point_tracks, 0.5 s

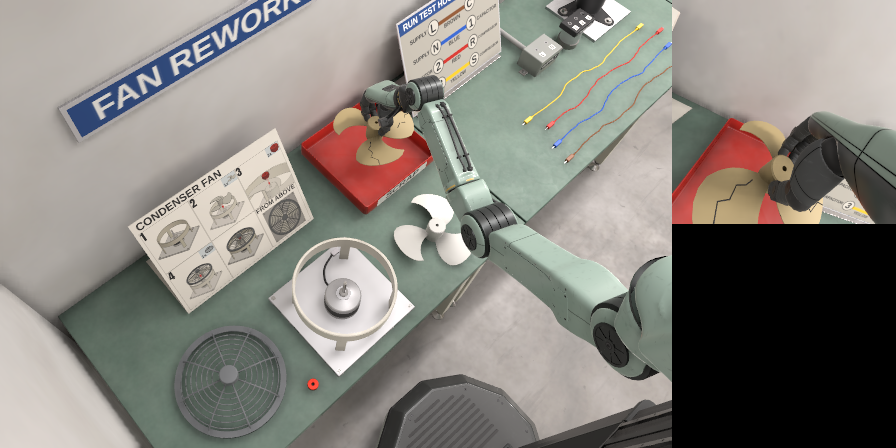R 107 -269 1533, -5 48 88, -52 -76 39, 38, tips 20 28 149, 27 86 150, 5 85 150, -16 79 146. Base. Camera 1406, 5 -46 -89
0: (380.5, 91.6, 1.428)
1: (381.2, 129.8, 1.521)
2: (369.3, 114.6, 1.544)
3: (0.020, 0.028, 0.149)
4: (0.027, 0.086, 0.150)
5: (0.005, 0.085, 0.150)
6: (-0.016, 0.079, 0.146)
base: (0.000, 0.000, 0.000)

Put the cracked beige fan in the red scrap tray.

0: (375.7, 116.6, 1.527)
1: (374.4, 148.8, 1.625)
2: (367.7, 137.3, 1.642)
3: (0.021, 0.058, 0.140)
4: (0.026, 0.067, 0.145)
5: (0.006, 0.074, 0.147)
base: (0.000, 0.000, 0.001)
